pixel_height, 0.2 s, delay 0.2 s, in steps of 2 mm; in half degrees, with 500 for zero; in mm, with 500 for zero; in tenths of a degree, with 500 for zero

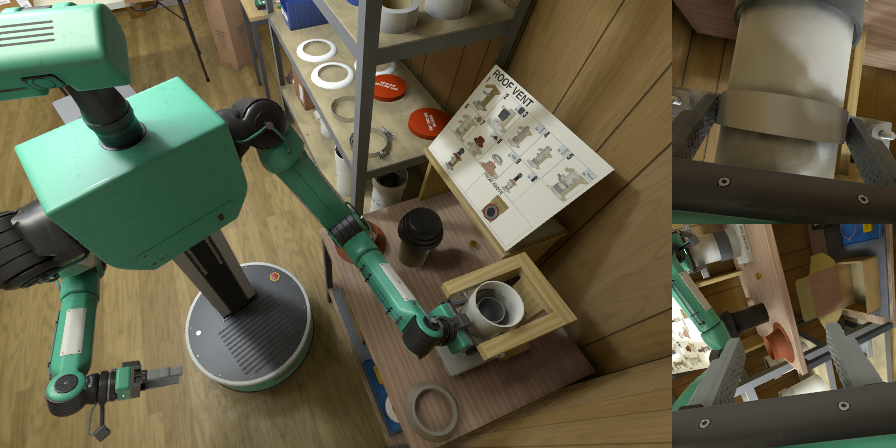R -401 891 154, 87 44 24, -43 90 -8, 68. L 351 896 281, 79 53 29, -35 1 94, 106. Base. Camera 1813, -1 83 55, 100 1 0

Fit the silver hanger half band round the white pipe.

R175374461500500500500 L473322458500500500504 B500500500
